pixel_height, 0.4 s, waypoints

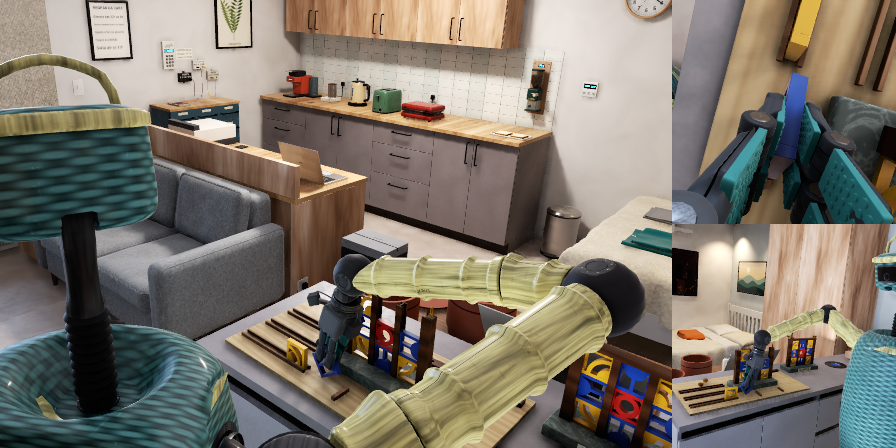R 9 740 1105, -20 96 18, 68 1 73, 11. Base. Camera 821, 1 36 93, 100 -4 0

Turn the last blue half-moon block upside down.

R324352082466500462489 B500500500
